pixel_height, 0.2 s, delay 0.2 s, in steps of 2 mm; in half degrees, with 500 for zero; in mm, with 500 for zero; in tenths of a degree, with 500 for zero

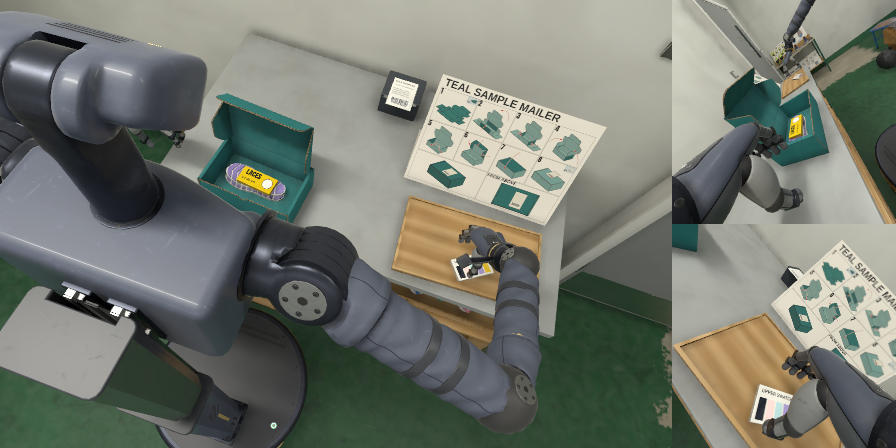R 419 957 425, 0 100 -1, -3 1 100, 77, tips 15 1 124, 21 93 125, 4 93 126, -13 93 122, -28 94 107. L -342 896 672, 28 96 -2, -96 28 9, 60, tips 15 -9 125, 21 -84 125, 4 -84 125, -13 -85 121, -28 -87 109. Base. Camera 1856, 8 88 46, 100 -10 0

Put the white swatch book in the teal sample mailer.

R477257447501474501501t500500500i500500500m500500500r500499500l500500500 L163142480500500500501t500499500i500500500m500500500r500500500l500500500 B500500500
